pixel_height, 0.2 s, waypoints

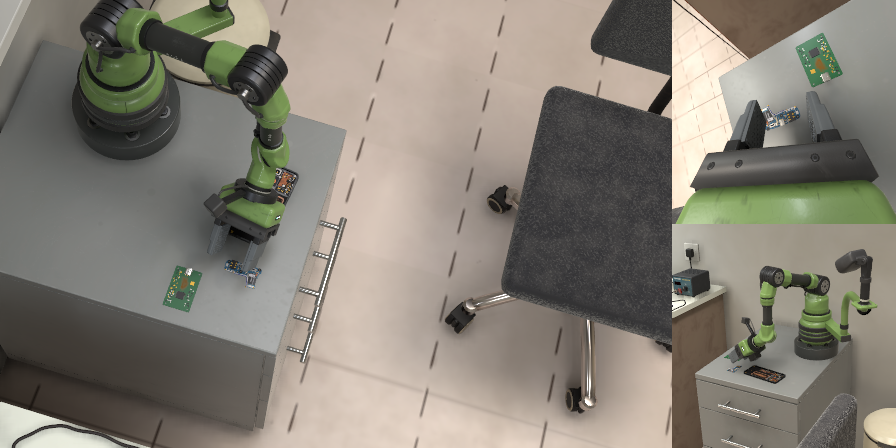R 1 1662 635, -28 64 -71, -87 15 48, 52. Camera 1709, 9 92 38, 100 -10 0

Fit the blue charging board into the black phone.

R237257036507477515500
